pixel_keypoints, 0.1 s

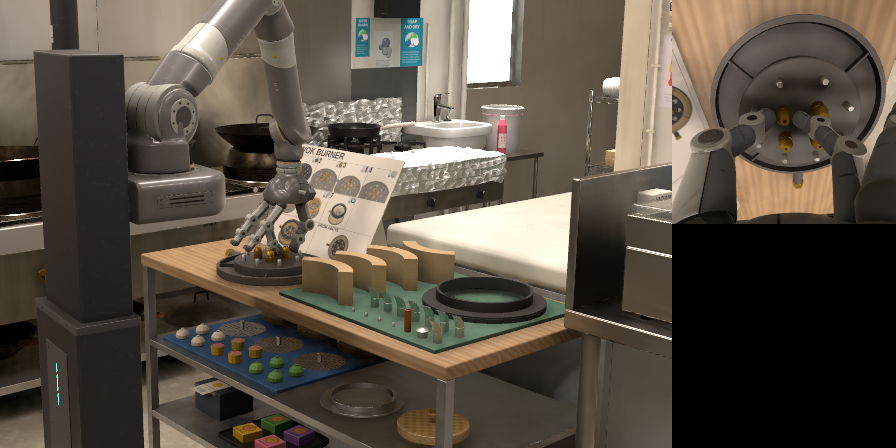R -121 49 2426, -4 98 18, -82 7 -57, 19, tips 0 -22 176, 30 123 159, 0 20 178, -30 124 157. Camera 632, 1 -98 -21

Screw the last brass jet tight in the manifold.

R451458501453531499447532502t500508497i500495504m500487495r500494505
